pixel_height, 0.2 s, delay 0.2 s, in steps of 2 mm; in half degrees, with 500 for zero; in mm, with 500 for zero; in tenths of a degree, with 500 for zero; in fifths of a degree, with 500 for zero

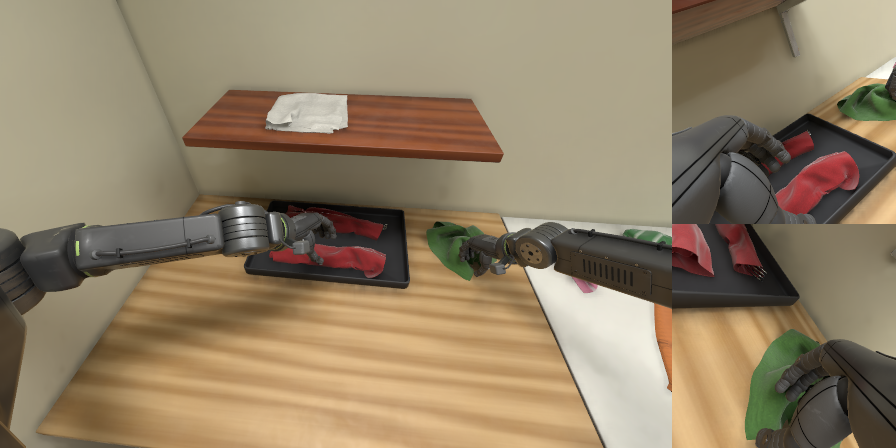R 332 569 430, 0 100 0, -34 -1 94, 35, tips 13 16 104, 18 63 105, 3 64 105, -11 64 102, -24 65 92. L -22 447 384, 40 91 2, -34 17 -92, 49, tips 13 -8 104, 18 -70 106, 3 -70 105, -10 -71 102, -23 -72 92. Base. Head 6 45. Camera 1470, 0 70 71, 100 0 0

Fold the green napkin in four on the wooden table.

R465263442500499500500t500500500i500501500m500500500r500500500l500500500 L324246511500500500499t500500500i500500500m500500500r500500500l500501500 E500501
